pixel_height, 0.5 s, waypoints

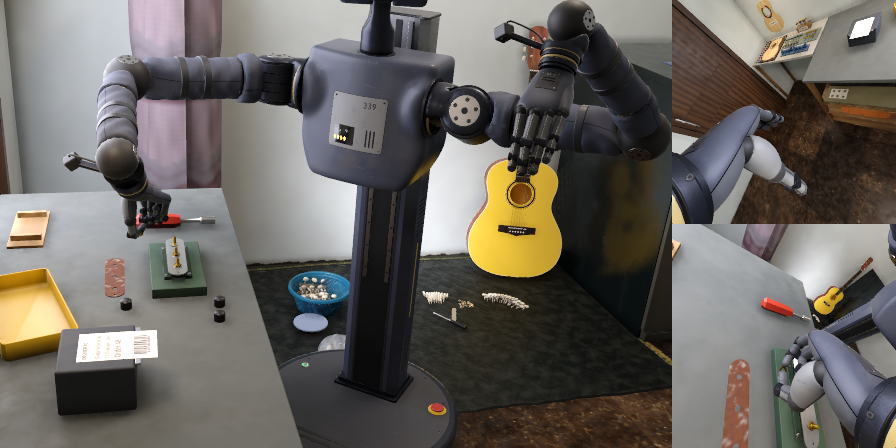R -341 677 1437, -1 100 -1, 26 1 97, 1, tips 17 34 107, 19 57 108, 7 44 63, -10 42 56, -22 42 51. L 325 394 1217, 0 100 0, 45 0 89, 96, tips 15 12 123, 21 -106 124, 4 -106 125, -13 -107 122, -28 -104 102. Camera 740, 2 40 92, 100 -6 0

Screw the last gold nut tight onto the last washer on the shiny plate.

R172234059501423500499t500505498i501495498m500500500r500500500l500500500 L525154346
